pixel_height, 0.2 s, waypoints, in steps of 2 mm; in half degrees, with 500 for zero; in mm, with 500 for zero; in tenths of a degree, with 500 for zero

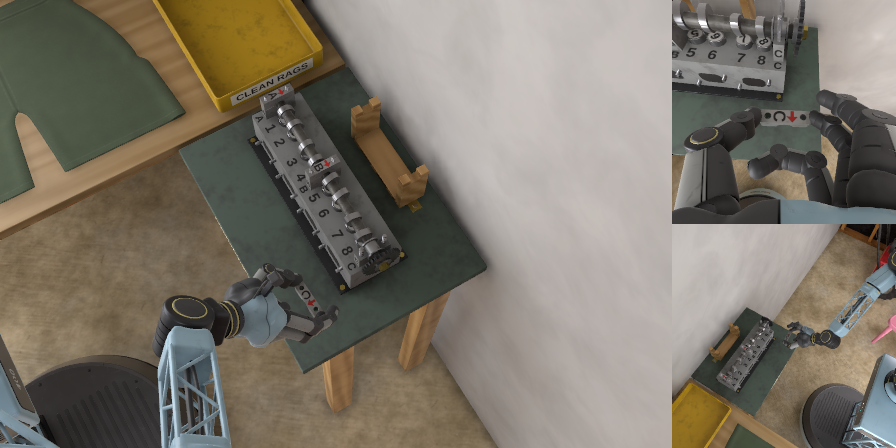R -72 1323 416, 63 67 39, 54 -2 -84, 60, tips 0 -41 176, 30 50 178, 0 42 178, -30 -26 119. Base. Camera 2252, -1 92 39, 100 1 0

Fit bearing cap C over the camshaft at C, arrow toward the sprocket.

R311290476500481500485t500512498i500500500m500483497r500500500 B500500500
